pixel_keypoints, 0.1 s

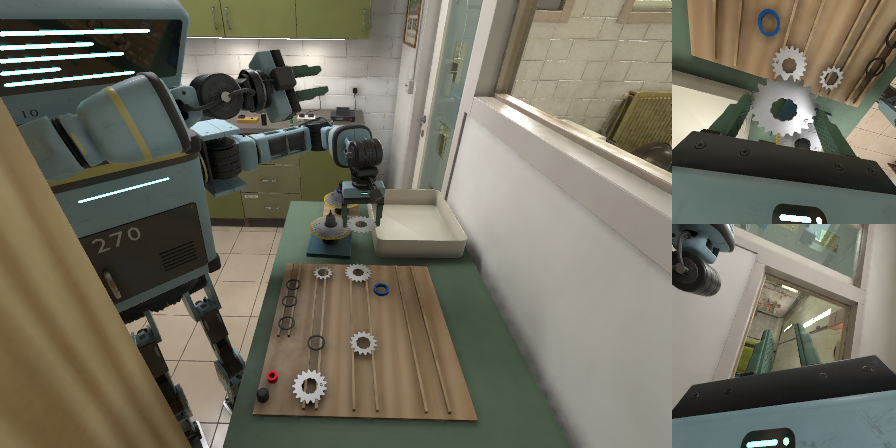R -36 -283 623, 77 -36 53, -35 -93 -13, 29. L 73 -6 914, 0 83 56, -100 3 -5, 85. Base. Camera 688, 1 -83 -55

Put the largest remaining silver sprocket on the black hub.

R427298500485304500476267500 L512427551495481546527480549 B500500500
